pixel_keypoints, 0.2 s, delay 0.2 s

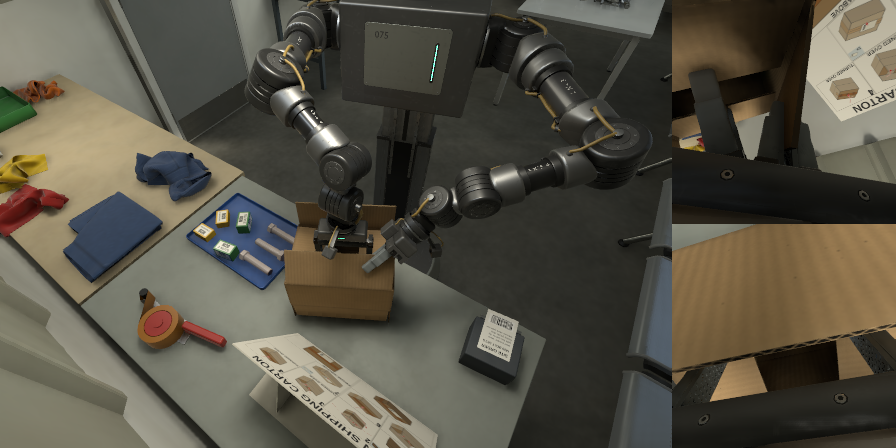R 21 80 878, 5 63 78, -99 -6 11, 110. L 75 96 800, -70 63 33, -11 37 -92, 3. Base. Camera 941, -4 -63 -78

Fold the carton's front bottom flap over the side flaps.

R506456448535518442478511442 L571512524531563516531559509 B500500500
